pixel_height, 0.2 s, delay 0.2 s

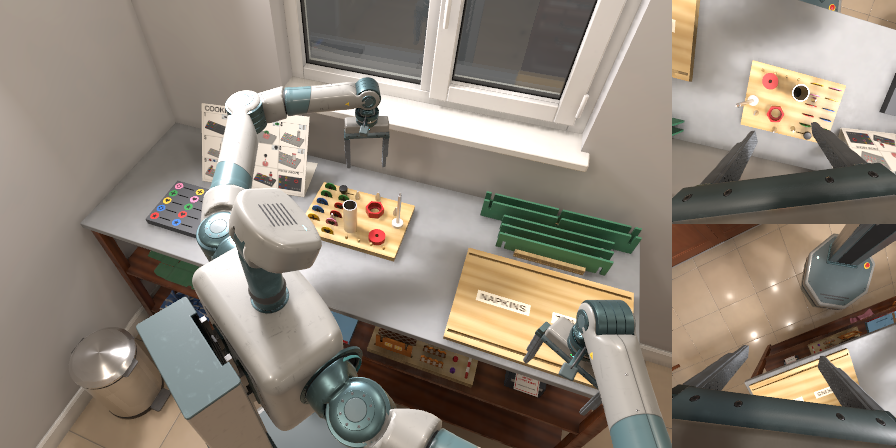R 419 997 390, 0 100 0, -60 0 80, 128. L 53 1057 1136, 0 100 0, -100 0 -1, 100. Base. Camera 1330, -3 77 64, 100 4 0

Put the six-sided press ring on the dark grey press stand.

R556381333500500500500 L373184165500471499478 B500500500
